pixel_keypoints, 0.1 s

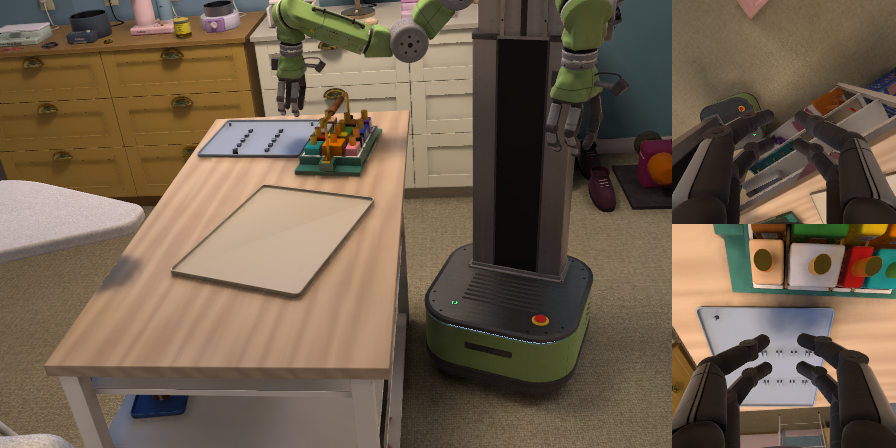R -119 -314 1909, -2 85 52, -19 51 -84, 30, tips 18 -23 146, 18 23 147, -18 22 146, -18 -23 147. L 440 -150 1316, 9 87 49, -72 40 -57, 22, tips 18 19 146, 18 -19 146, -18 -19 146, -18 19 147. Base. Camera 768, -9 -86 -49

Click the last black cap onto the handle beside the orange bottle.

R447266500449326501447337497t500500500i500501500m500500500r500500500 L739286500727385499740372501t500500500i500500500m500500500r500499500 B500500500
